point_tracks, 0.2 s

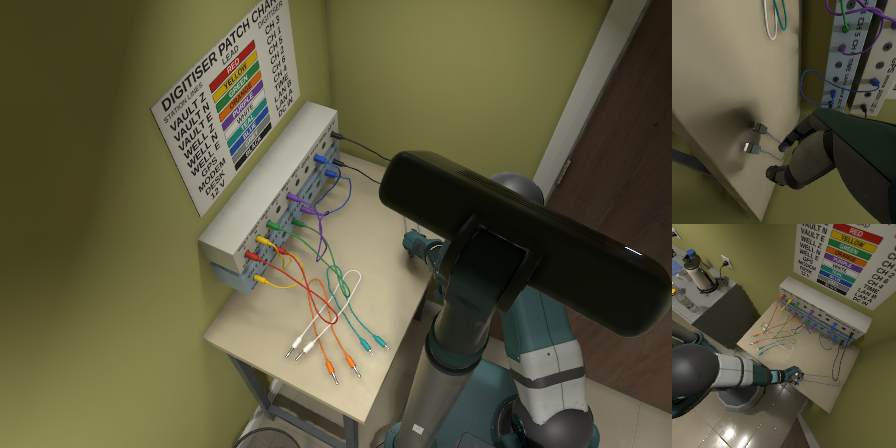R 236 43 1298, 41 -13 90, -85 -41 33, 15, tips 15 26 124, 16 68 125, 6 44 74. Base. Camera 2004, -4 -57 -82
0: (411.9, 247.1, 1.190)
1: (430.3, 242.0, 1.293)
2: (418.2, 236.4, 1.304)
3: (0.015, 0.026, 0.124)
4: (0.016, 0.068, 0.125)
5: (0.006, 0.044, 0.074)
base: (0.000, 0.000, 0.000)

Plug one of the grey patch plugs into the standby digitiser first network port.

0: (411.5, 247.0, 1.192)
1: (429.8, 242.1, 1.294)
2: (417.9, 236.5, 1.305)
4: (0.015, 0.068, 0.125)
